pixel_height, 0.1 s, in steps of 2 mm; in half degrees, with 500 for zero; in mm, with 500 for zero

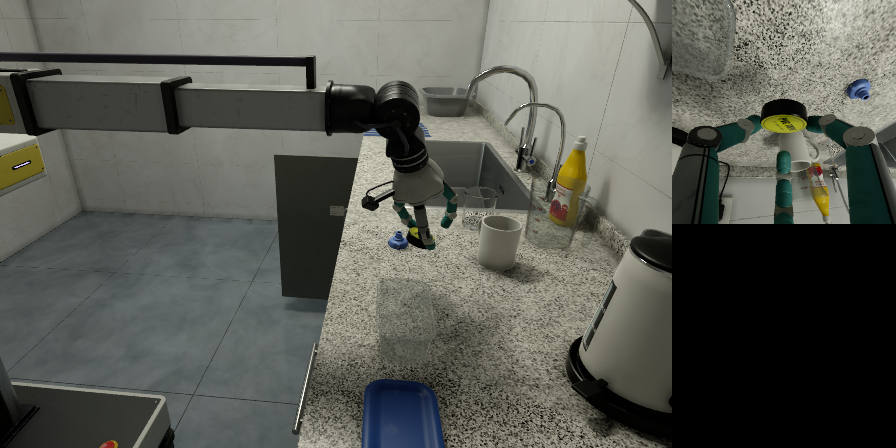R 176 350 720, 34 92 21, 17 -28 94, 51, tips 0 -36 147, 30 18 146, -26 14 146. Camera 1305, 0 43 90, 100 0 0

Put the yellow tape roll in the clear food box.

R427244472497512514485t500504499i497496499m500500500
